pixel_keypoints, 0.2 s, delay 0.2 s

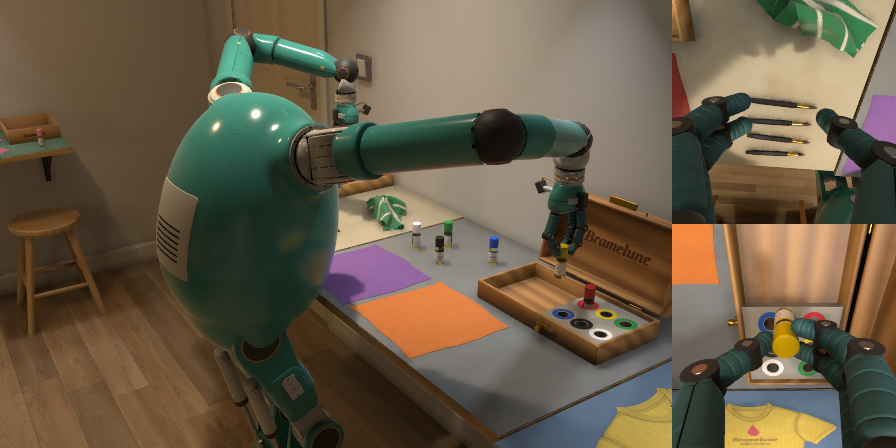R 474 50 1522, 3 92 38, 83 -24 50, 13, tips 0 -16 145, 12 14 146, -12 14 146. L 31 -201 2078, 2 92 38, 54 31 -78, 56, tips 0 37 145, 12 -36 146, -12 -36 146. Base. Camera 796, -2 -93 -37

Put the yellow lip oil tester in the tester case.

R729454500720535502727532498t500508497i500493497m500493497 L509332500516397502504390499t500499500i500500500m500500500 B492455481
